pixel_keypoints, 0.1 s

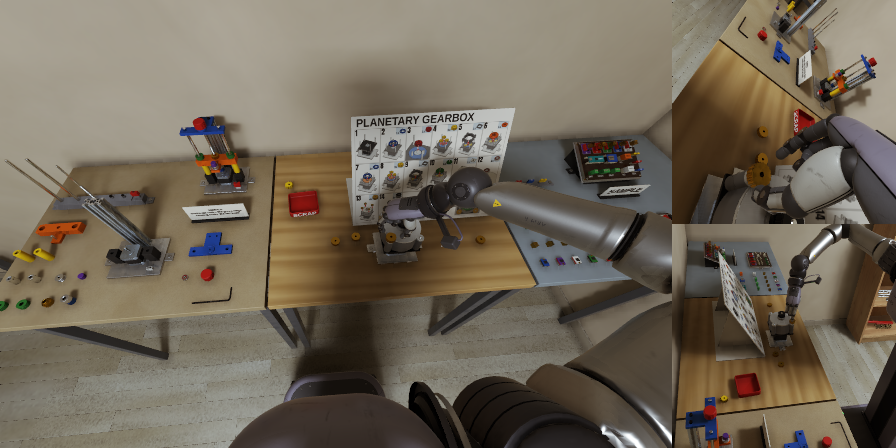R 131 18 615, 0 55 83, -94 -28 19, 21, tips 13 16 105, 13 62 106, 6 37 62, -8 33 55. Base. Camera 669, 0 -55 -83

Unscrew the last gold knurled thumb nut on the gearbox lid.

R565470531561519527547514525t500504500i500496499m500500499r500500500 B500500500
